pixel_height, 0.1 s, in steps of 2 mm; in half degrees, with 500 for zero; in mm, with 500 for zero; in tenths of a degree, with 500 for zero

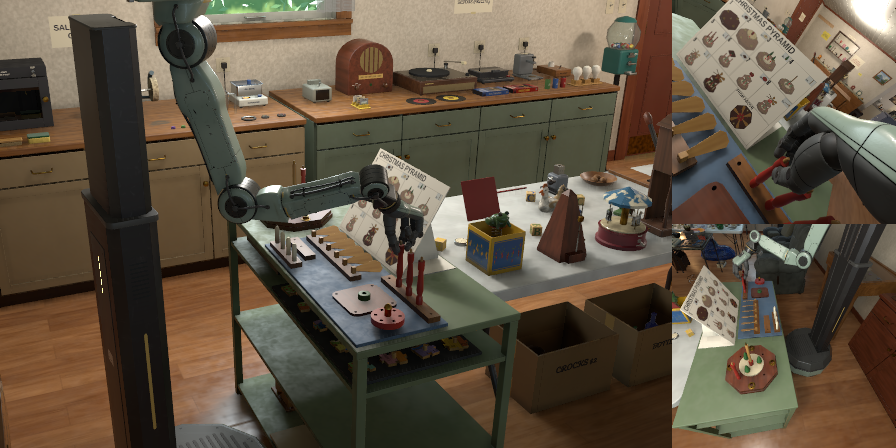R 183 823 1850, 5 100 5, 70 -7 71, 13, tips 19 40 149, 31 73 150, 8 72 150, -13 48 79. Base. Camera 1772, 0 38 92, 100 -1 0

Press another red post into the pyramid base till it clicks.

R399245475500500500492t500504500i500495500m500495500r500500500 B500500500
